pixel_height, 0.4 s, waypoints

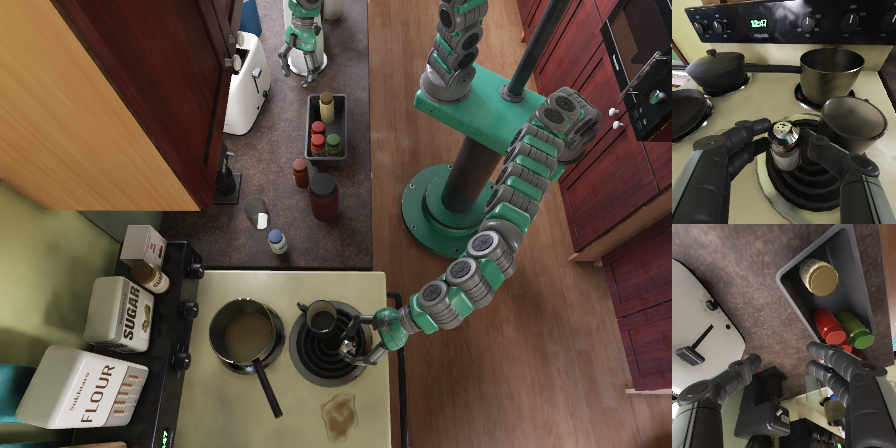R -138 935 895, -19 93 -31, 84 -1 -55, 49, tips 0 -34 145, 12 32 147, -12 33 147. L 5 1012 146, -82 50 -29, -26 12 96, 28, tips 0 24 145, 12 -21 146, -12 -21 146. Camera 1140, -2 91 41, 100 3 0

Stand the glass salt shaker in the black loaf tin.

R296076204500500500499t500500500i500500500m500501500 L361331152501499499485t500487496i500509497m500509497
